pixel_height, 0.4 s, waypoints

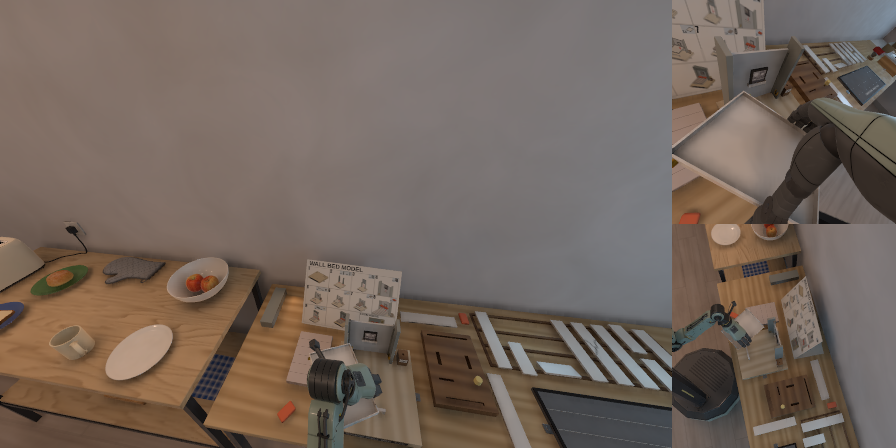R 28 769 284, -26 96 4, 90 23 37, 115, tips 20 -28 140, 27 137 143, 5 137 143, -16 136 141. Base. Head -30 33. Camera 957, 0 55 84, 100 0 0

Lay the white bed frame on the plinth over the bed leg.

R359393145496534500500t497507502i500486505m500497501r500492503 B500500500
